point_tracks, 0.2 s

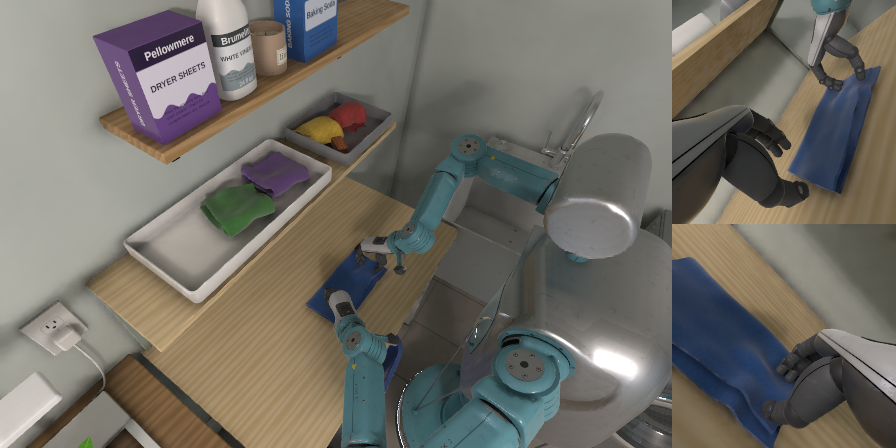R 102 123 1107, -6 65 76, -84 -44 31, 36, tips 15 22 124, 21 74 126, 4 74 125. L -2 228 941, -23 39 89, 28 90 -33, 47, tips 15 -16 124, 21 -78 125, 4 -78 126. Base. Camera 1787, 3 -66 -75
0: (373.9, 239.1, 1.016)
1: (376.7, 267.8, 1.098)
2: (360.5, 259.0, 1.116)
3: (0.015, 0.022, 0.124)
4: (0.021, 0.074, 0.126)
5: (0.004, 0.074, 0.125)
10: (346.1, 301.9, 0.834)
11: (338.0, 324.0, 0.930)
12: (330.9, 298.5, 0.952)
13: (0.015, -0.016, 0.124)
14: (0.021, -0.078, 0.125)
15: (0.004, -0.078, 0.126)
base: (0.000, 0.000, 0.000)

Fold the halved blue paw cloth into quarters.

0: (375.1, 239.9, 1.017)
1: (380.0, 269.7, 1.096)
2: (359.5, 258.6, 1.119)
3: (0.015, 0.012, 0.125)
4: (0.021, 0.079, 0.125)
5: (0.004, 0.079, 0.126)
10: (340.9, 300.7, 0.832)
11: (334.6, 323.5, 0.928)
12: (330.4, 297.5, 0.953)
13: (0.015, -0.015, 0.124)
15: (0.004, -0.078, 0.125)
